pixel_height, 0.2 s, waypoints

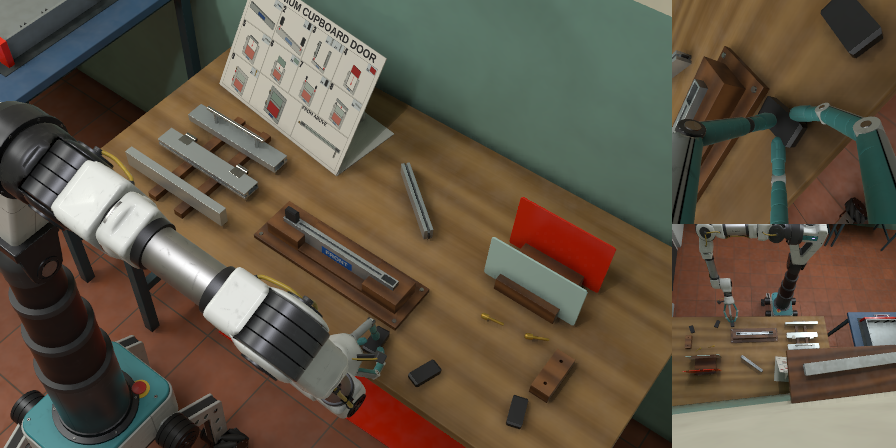R 63 1546 896, 39 72 58, -40 69 -60, 22, tips 0 -16 200, 18 3 201, -18 3 201. Base. Camera 1569, 0 79 61, 100 0 0

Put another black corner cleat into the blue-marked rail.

R371341032500500500485t500500500i475496493m525496493 B500500500
